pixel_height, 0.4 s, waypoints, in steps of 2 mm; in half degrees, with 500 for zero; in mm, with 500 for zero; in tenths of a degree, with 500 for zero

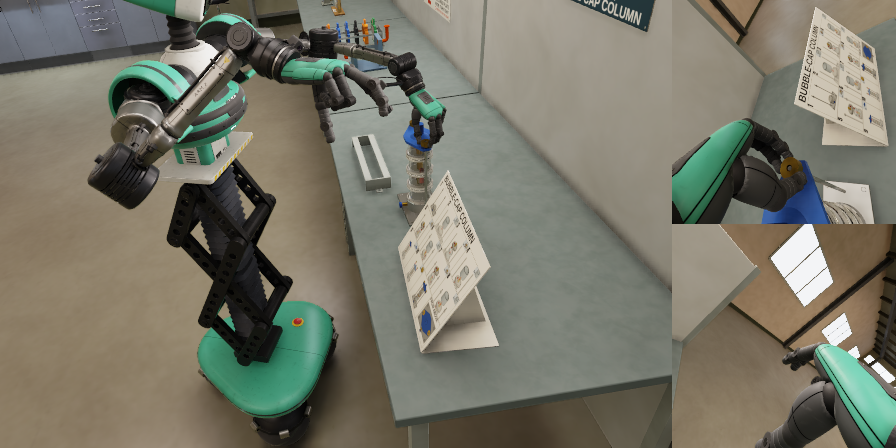R -4 342 753, 38 85 -37, 81 -50 -31, 96, tips 15 -10 123, 24 103 125, 6 103 125, -10 40 66, -22 39 59. L 189 663 1291, 1 100 0, -61 1 79, 15, tips 28 -32 123, 23 -66 126, 5 -58 124, -10 -41 58, -21 -41 52. Base. Camera 1740, -6 58 81, 99 11 0

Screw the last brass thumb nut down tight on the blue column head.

R354121699500500500499t500500500i500500500m500500500r500500500l500500500 L424140539500501500487t492485495i499513497m500504498r500500499l500500500 B500500500
